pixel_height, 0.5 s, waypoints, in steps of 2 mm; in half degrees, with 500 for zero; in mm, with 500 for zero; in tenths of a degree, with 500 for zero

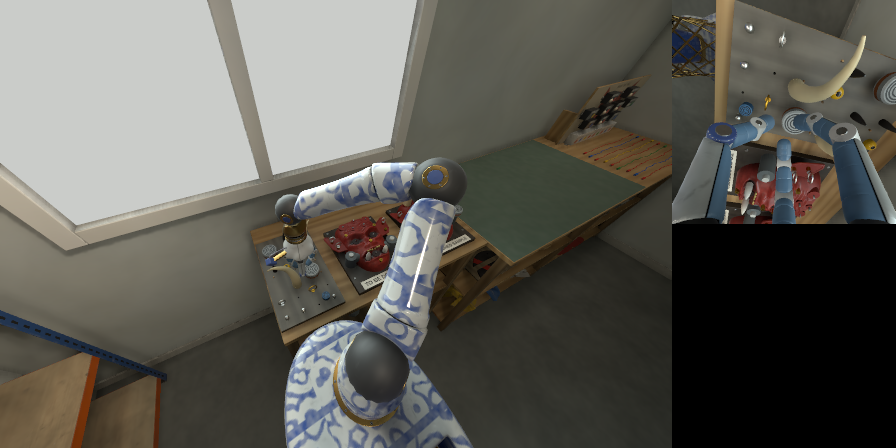R -109 621 404, 0 100 1, -22 -1 98, 27, tips 0 -21 147, 19 10 147, -19 11 147. Base. Camera 1612, 0 72 69, 100 0 0

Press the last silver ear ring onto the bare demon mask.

R279291470500477500501t500501500i500500500m500500500
